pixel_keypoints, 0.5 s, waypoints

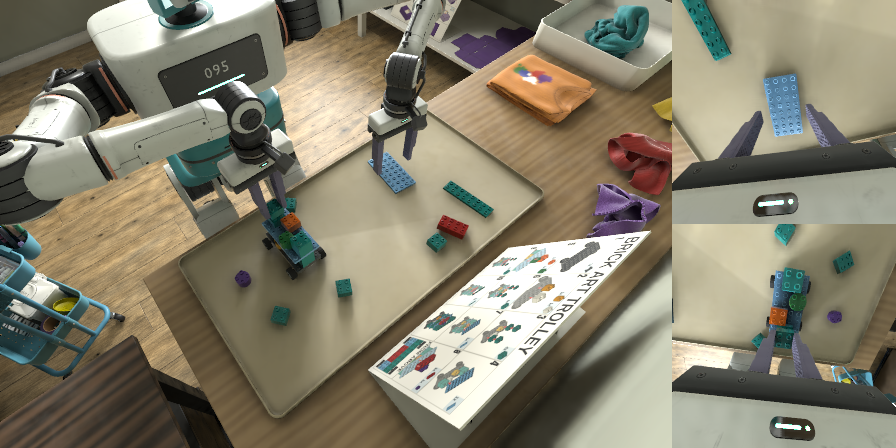R -132 -36 780, 5 54 84, -78 55 -30, 30. L 144 -159 945, 5 54 84, -86 45 -24, 80. Base. Camera 761, -5 -54 -84

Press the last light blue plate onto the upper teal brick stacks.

R425419504441471498434478509 L558360514538425512570401512 B500500500
